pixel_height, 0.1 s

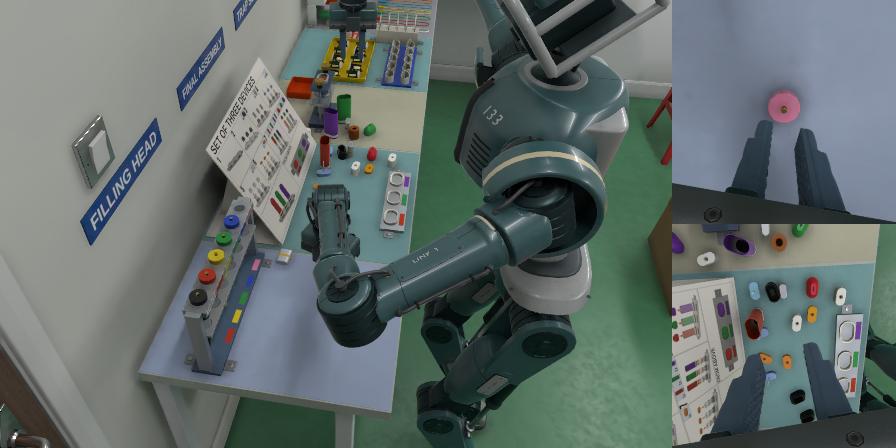R 42 673 1329, 1 100 1, 100 -1 0, 32. L -10 914 811, -1 100 0, 87 1 -50, 20. Base. Camera 991, 0 69 73, 100 0 0

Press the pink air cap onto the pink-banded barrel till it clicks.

R351052318 L329275077 B500500500
